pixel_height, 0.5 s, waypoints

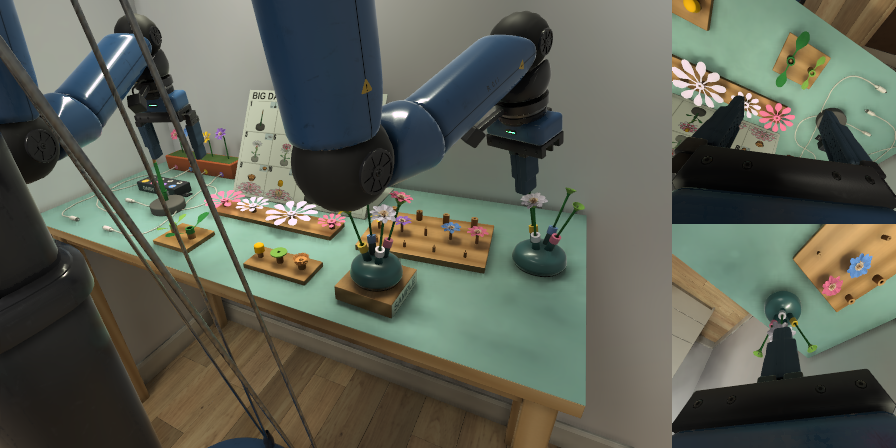R 289 273 590, 25 96 13, -52 2 86, 0. L -353 244 800, 2 99 10, -98 0 20, 94. Base. Camera 455, -3 48 88, 100 7 0

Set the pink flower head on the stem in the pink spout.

R494181178500536511519 L177151210500501499500 B500500500
